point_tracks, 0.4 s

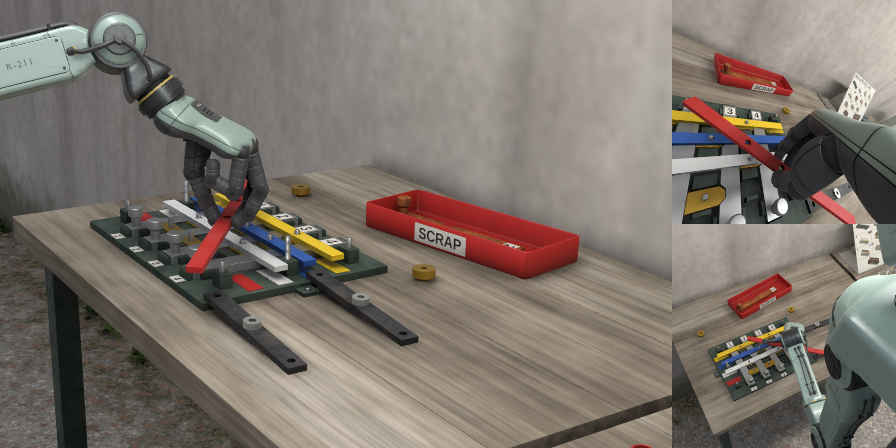R -145 -15 1464, 4 95 30, 99 0 -12, 14, tips 20 39 148, 31 72 150, 8 72 150, -13 51 68. Base. Camera 501, 1 -95 -30
0: (220.0, 123.5, 1.428)
1: (213.5, 211.7, 1.466)
2: (238.6, 211.7, 1.462)
3: (0.020, 0.039, 0.148)
4: (0.031, 0.072, 0.150)
5: (0.008, 0.072, 0.150)
6: (-0.013, 0.051, 0.068)
base: (0.000, 0.000, 0.000)

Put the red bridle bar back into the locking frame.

0: (202.1, 119.7, 1.460)
1: (202.0, 206.4, 1.496)
2: (216.7, 205.0, 1.500)
3: (0.023, 0.064, 0.139)
4: (0.029, 0.059, 0.145)
5: (0.007, 0.060, 0.143)
